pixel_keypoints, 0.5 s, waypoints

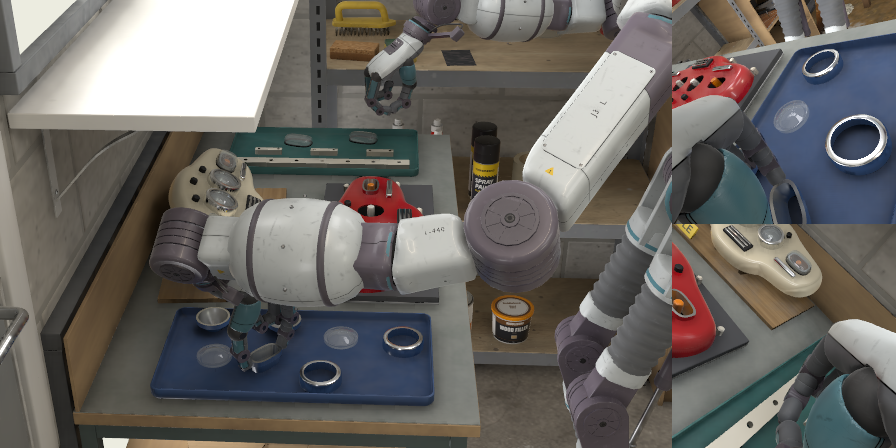R 114 -237 2124, 1 88 48, -93 18 -32, 0, tips 24 48 133, 28 65 135, 9 54 86. L -110 191 1516, 0 88 48, -70 35 -62, 33, tips 21 -20 153, 21 -94 155, 9 -54 92. Base. Camera 925, -1 -88 -48

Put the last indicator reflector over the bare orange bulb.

R552254500t501502499i500499500m500500500 L424578497418686501436670494t501492499i501507499m500500492 B500500500
